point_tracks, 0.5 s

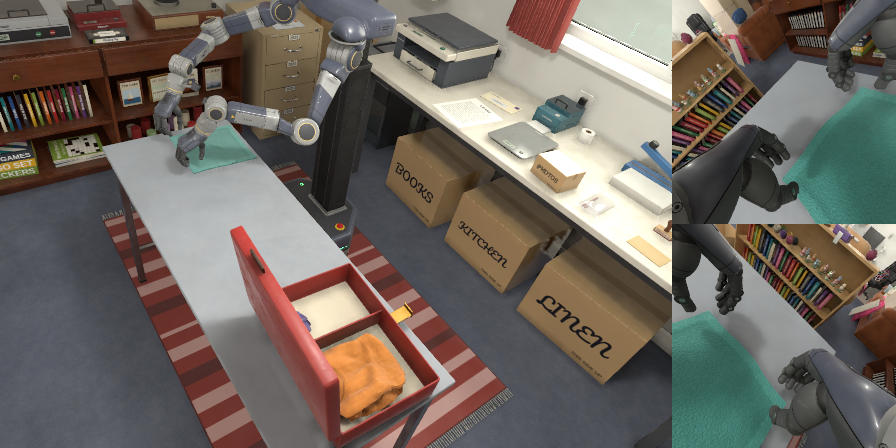R -614 -357 1826, 3 69 72, -62 58 -53, 32, tips 15 23 124, 21 71 125, 4 70 125, -12 71 121, -27 73 109. L -509 -236 1718, -3 62 78, 96 -19 19, 33, tips 15 -23 124, 21 -70 125, 4 -71 125, -12 -71 121, -28 -73 109. Base. Camera 1120, 13 -72 -68
0: (164.3, 101.2, 1.740)
1: (178.7, 125.7, 1.840)
2: (167.8, 132.2, 1.812)
3: (0.015, 0.023, 0.124)
4: (0.021, 0.071, 0.125)
5: (0.004, 0.070, 0.125)
6: (-0.012, 0.071, 0.121)
7: (-0.027, 0.073, 0.109)
10: (185.4, 130.9, 1.625)
11: (200.1, 155.7, 1.723)
12: (185.1, 158.1, 1.713)
13: (0.015, -0.023, 0.124)
14: (0.021, -0.070, 0.125)
15: (0.004, -0.071, 0.125)
16: (-0.012, -0.071, 0.121)
17: (-0.028, -0.073, 0.109)
base: (0.000, 0.000, 0.000)

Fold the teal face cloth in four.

0: (164.2, 101.6, 1.739)
1: (178.8, 126.0, 1.839)
2: (167.7, 132.6, 1.812)
6: (-0.013, 0.071, 0.121)
10: (184.9, 131.0, 1.625)
11: (199.5, 155.8, 1.724)
12: (184.6, 158.2, 1.714)
13: (0.015, -0.022, 0.124)
17: (-0.028, -0.074, 0.109)
